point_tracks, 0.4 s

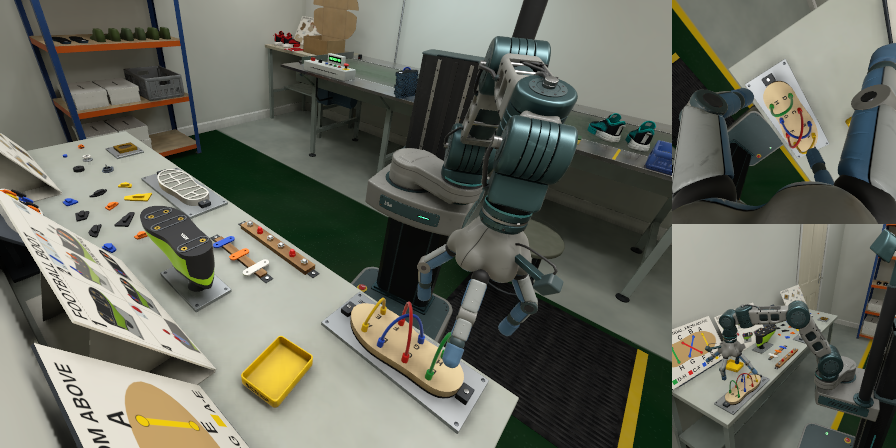R 202 131 554, -12 84 53, -88 -33 33, 108, tips 0 -65 158, 124 0 138, 0 62 158, -124 0 138. Base. Camera 609, 7 -82 -57
0: (489.8, 244.9, 0.490)
1: (505.4, 323.4, 0.533)
2: (423.9, 290.2, 0.575)
3: (0.000, -0.065, 0.158)
4: (0.124, 0.000, 0.138)
5: (0.000, 0.062, 0.158)
6: (-0.124, 0.000, 0.138)
base: (0.000, 0.000, 0.000)

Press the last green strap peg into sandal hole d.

0: (516.1, 207.2, 0.510)
1: (541.0, 299.7, 0.534)
2: (427.9, 251.3, 0.588)
3: (0.000, -0.093, 0.157)
5: (0.000, 0.093, 0.157)
